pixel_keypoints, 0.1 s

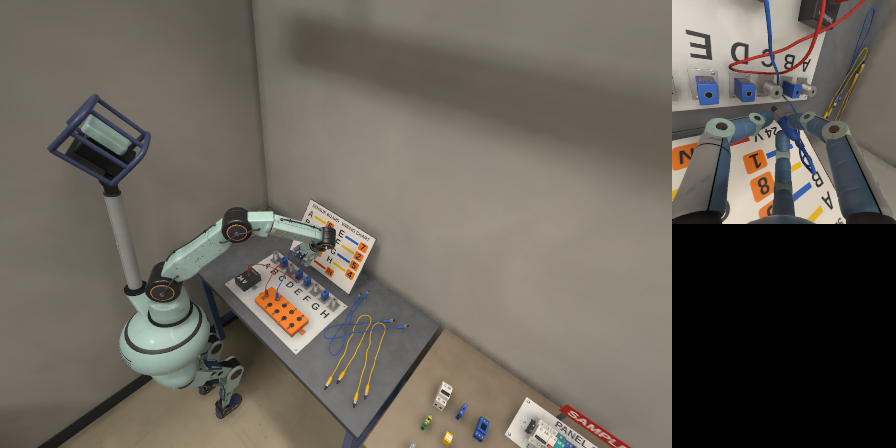R -168 148 1432, -52 36 77, -31 -92 22, 17, tips 0 -23 147, 12 6 146, -13 6 146. Base. Camera 1191, 7 -77 -64

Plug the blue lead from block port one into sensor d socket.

R475545505464556509462550504t500500500i490499496m510499496
